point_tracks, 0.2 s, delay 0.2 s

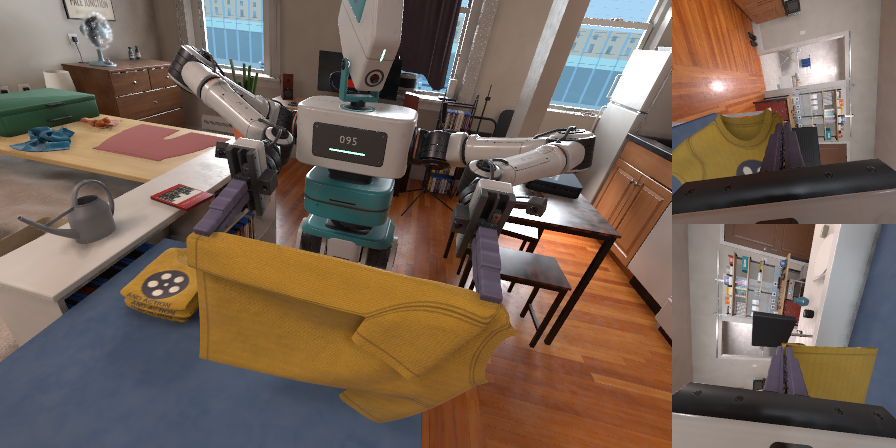R -187 11 478, -26 64 -72, -3 74 67, 3. L 190 89 411, -26 64 -72, 3 -74 -67, 3. Base. Camera 1442, 9 -86 -51
0: (243.9, 184.0, 0.564)
1: (203.7, 224.5, 0.470)
2: (207.4, 236.1, 0.486)
10: (482.3, 230.7, 0.498)
11: (490.9, 288.7, 0.404)
12: (484.4, 299.7, 0.419)
base: (0.000, 0.000, 0.000)

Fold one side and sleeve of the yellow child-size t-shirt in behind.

0: (234.6, 191.4, 0.539)
1: (190.2, 235.6, 0.445)
2: (194.6, 247.4, 0.461)
10: (484.8, 241.7, 0.473)
11: (494.3, 306.7, 0.380)
12: (488.2, 316.5, 0.393)
base: (-0.027, 0.000, -0.001)
